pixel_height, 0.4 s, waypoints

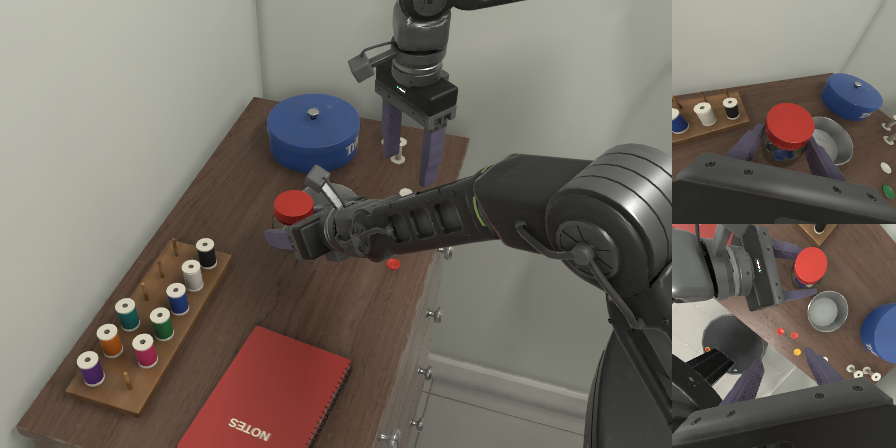R 108 640 796, 1 100 -1, -59 1 81, 69. L -58 753 779, -47 61 64, 81 0 59, 67. Camera 833, 0 69 72, 100 -1 0

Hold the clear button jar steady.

R347182172501500501500 L300254039500502500490
